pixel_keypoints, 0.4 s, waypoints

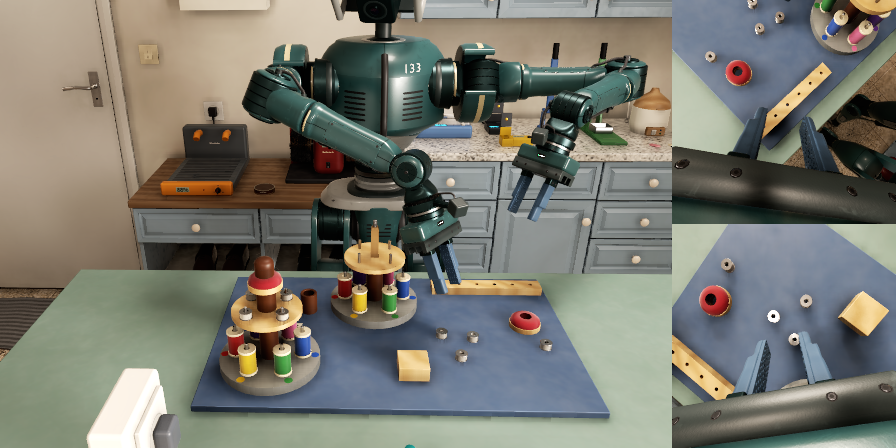R 195 101 1024, 32 94 13, -67 32 -67, 34. L 364 -26 1134, -38 91 14, -55 -35 76, 38. Base. Camera 643, -1 -91 -42

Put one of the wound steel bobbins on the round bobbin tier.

R578530527606613525589632526 L712393500 B500500500
